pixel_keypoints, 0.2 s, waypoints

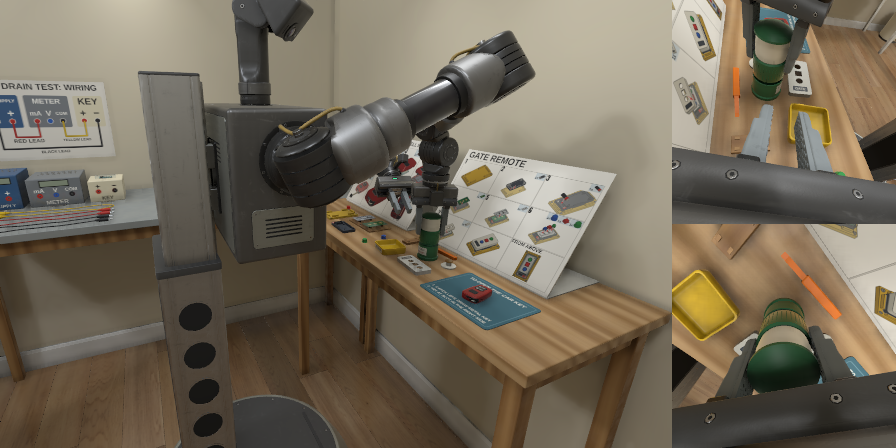R 249 16 1009, -2 95 32, 100 4 -5, 51. L 196 -44 1110, 17 74 -65, -98 5 -20, 24. Base. Camera 412, 2 -95 -32

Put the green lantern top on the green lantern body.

R597443501581509501604510501 L555435500 B500500500
